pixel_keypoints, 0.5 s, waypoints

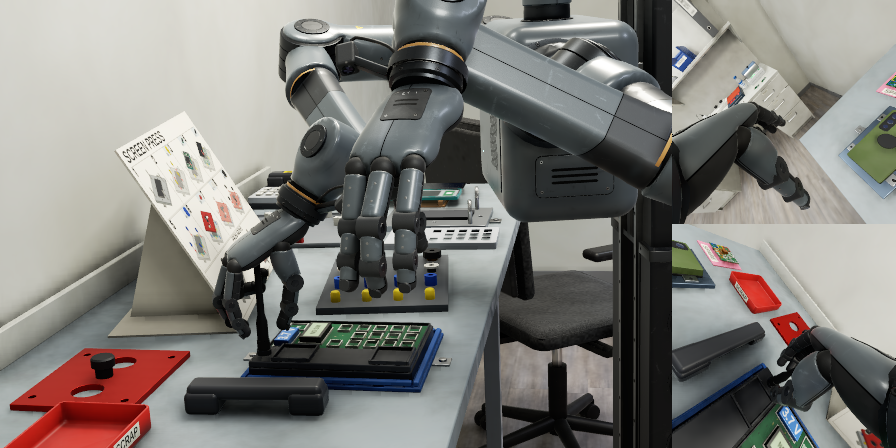R -89 118 1234, 7 97 24, -98 11 -17, 32, tips 17 23 123, 26 71 125, 6 71 124, -13 40 67. L 45 25 810, 8 98 21, 41 -22 88, 96, tips 17 13 122, 29 -106 123, 6 -107 125, -18 -107 121. Base. Camera 460, -6 -97 -23

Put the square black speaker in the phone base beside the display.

R415473515445610515400618515t500500500i500500500m500500500r500500500 L544322500t500500500 B500500500
